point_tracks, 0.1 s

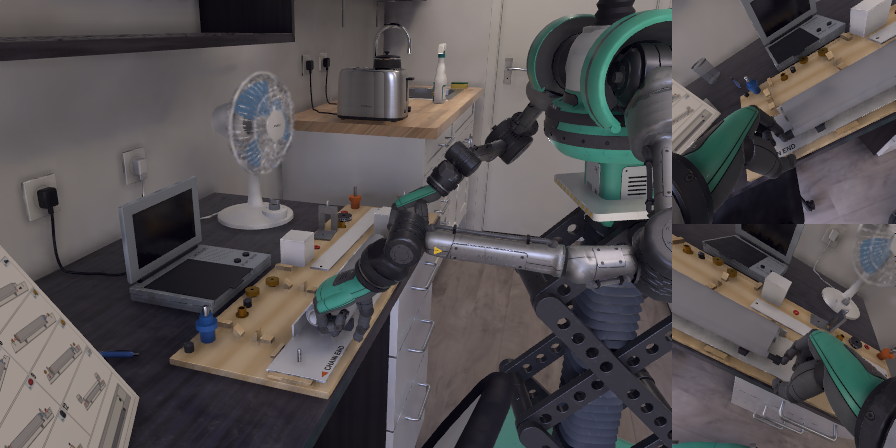R 156 40 1285, -9 99 12, -94 -12 31, 13, tips 15 27 124, 15 68 126, 6 43 73, -10 40 66, -22 40 58. L 16 171 909, 8 87 50, 94 10 -33, 12, tips 15 -27 125, 15 -65 125, 6 -44 75, -10 -41 66, -22 -39 60. Base. Camera 511, 0 -94 -33
0: (409.8, 187.7, 1.270)
1: (411.7, 241.9, 1.280)
2: (397.1, 240.0, 1.290)
3: (0.015, 0.027, 0.124)
4: (0.015, 0.068, 0.126)
5: (0.006, 0.043, 0.073)
6: (-0.010, 0.040, 0.066)
7: (-0.022, 0.040, 0.058)
10: (339.4, 268.1, 0.849)
11: (354.5, 332.3, 0.903)
12: (335.2, 329.0, 0.914)
13: (0.015, -0.027, 0.125)
14: (0.015, -0.065, 0.125)
15: (0.006, -0.044, 0.075)
16: (-0.010, -0.041, 0.066)
17: (-0.022, -0.039, 0.060)
base: (0.000, 0.000, 0.000)

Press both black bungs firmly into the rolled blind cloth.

0: (409.0, 187.2, 1.268)
1: (412.1, 241.4, 1.278)
2: (398.0, 239.9, 1.289)
4: (0.015, 0.066, 0.125)
5: (0.006, 0.044, 0.074)
7: (-0.021, 0.039, 0.059)
10: (339.5, 268.0, 0.849)
11: (354.7, 332.2, 0.903)
12: (335.3, 328.8, 0.914)
14: (0.015, -0.066, 0.125)
16: (-0.010, -0.040, 0.065)
17: (-0.021, -0.039, 0.060)
